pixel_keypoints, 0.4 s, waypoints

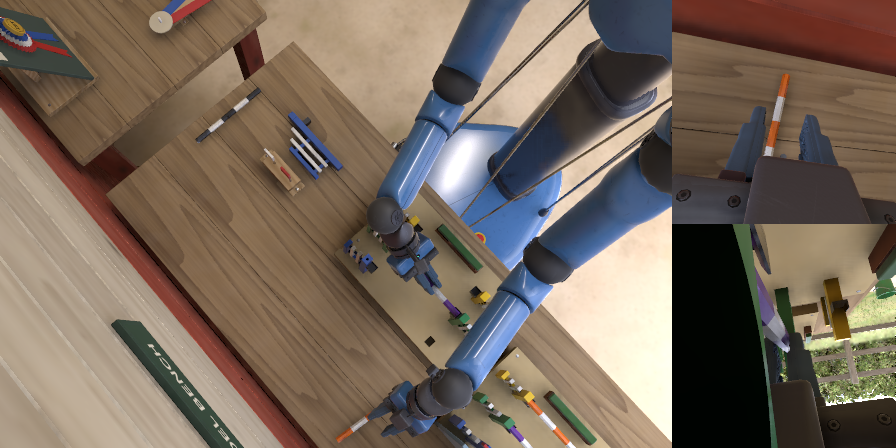R 211 135 1375, 51 68 53, 75 -65 12, 12. L 96 419 1314, -54 50 68, -63 -77 6, 34. Base. Camera 1506, 0 -18 -98

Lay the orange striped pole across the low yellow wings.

R570536501586600500602578502 B500500500
